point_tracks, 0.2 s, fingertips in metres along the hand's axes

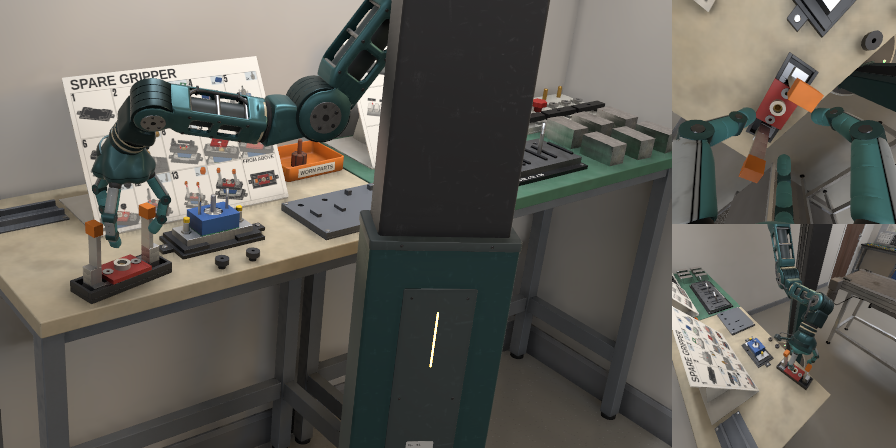R -347 6 1613, -7 90 43, 76 32 -56, 74, tips 0 -46 153, 39 22 153, -39 22 152. Base. Camera 821, 8 -90 -42
0: (123.2, 158.9, 1.562)
1: (107.0, 217.3, 1.639)
2: (143.5, 235.7, 1.587)
3 thumb: (0.000, -0.046, 0.153)
4 index: (0.039, 0.022, 0.153)
5 middle: (-0.039, 0.022, 0.152)
base: (0.000, 0.000, 0.000)

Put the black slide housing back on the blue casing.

0: (123.9, 180.6, 1.578)
1: (102.5, 234.9, 1.662)
2: (148.4, 259.1, 1.596)
3 thumb: (0.000, -0.058, 0.153)
4 index: (0.050, 0.029, 0.152)
5 middle: (-0.050, 0.029, 0.152)
